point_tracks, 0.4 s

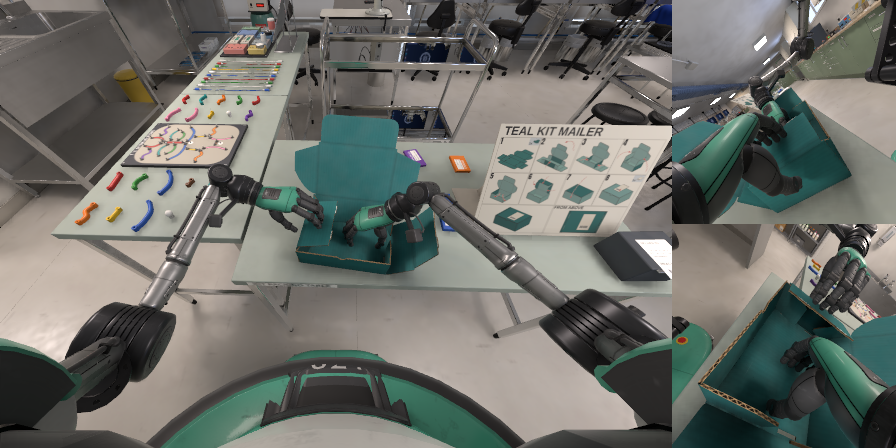R 79 54 631, -2 63 77, -99 -13 8, 60, tips 15 8 124, 21 82 126, 3 85 126, -12 83 122, -27 83 109. L -79 5 582, 50 57 66, -85 18 49, 65, tips 15 -7 124, 21 -87 125, 5 -87 125, -13 -88 121, -28 -89 109. Base. Head 0 50. Camera 1343, 0 -59 -81
0: (368.8, 213.9, 0.539)
1: (377.3, 244.3, 0.628)
2: (348.9, 240.3, 0.635)
3: (0.015, 0.008, 0.124)
4: (0.021, 0.082, 0.126)
5: (0.003, 0.085, 0.126)
6: (-0.012, 0.083, 0.122)
7: (-0.027, 0.083, 0.109)
10: (273.1, 195.0, 0.504)
11: (292.1, 227.7, 0.603)
12: (317.8, 221.9, 0.562)
13: (0.015, -0.007, 0.124)
14: (0.021, -0.087, 0.125)
15: (0.005, -0.087, 0.125)
16: (-0.013, -0.088, 0.121)
17: (-0.028, -0.089, 0.109)
base: (0.000, 0.000, 0.000)
head: (-0.001, 0.873)

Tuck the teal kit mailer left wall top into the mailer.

0: (375.6, 188.1, 0.484)
1: (379.9, 225.7, 0.572)
2: (358.6, 223.1, 0.578)
3: (0.015, 0.021, 0.124)
4: (0.021, 0.070, 0.126)
5: (0.004, 0.070, 0.125)
6: (-0.012, 0.071, 0.122)
7: (-0.027, 0.073, 0.109)
10: (273.4, 195.7, 0.507)
11: (293.9, 227.8, 0.603)
12: (315.1, 223.1, 0.569)
13: (0.015, -0.006, 0.125)
15: (0.004, -0.079, 0.125)
